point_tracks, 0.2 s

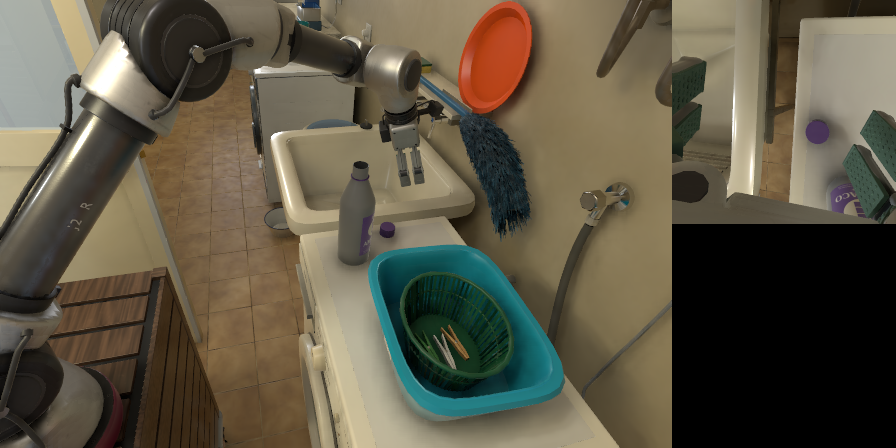R 171 -142 851, 27 53 80, 0 84 -55, 112. Camera 615, 4 -77 -63
0: (402.2, 123.3, 0.754)
1: (405.6, 141.7, 0.887)
2: (412.0, 184.0, 0.815)

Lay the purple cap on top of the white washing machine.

0: (403.9, 117.0, 0.748)
1: (408.5, 134.5, 0.880)
2: (415.5, 177.6, 0.810)
